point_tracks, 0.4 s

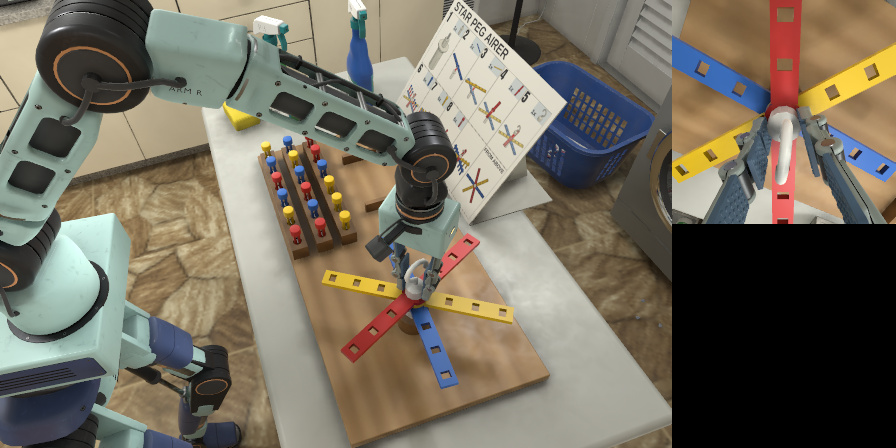R 126 92 831, 9 64 76, -86 -34 38, 30. Base. Camera 843, -8 -65 -76
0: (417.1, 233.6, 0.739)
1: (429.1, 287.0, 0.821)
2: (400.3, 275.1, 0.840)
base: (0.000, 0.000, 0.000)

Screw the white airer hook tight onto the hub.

0: (417.1, 234.9, 0.742)
1: (416.5, 293.5, 0.819)
2: (410.1, 271.2, 0.847)
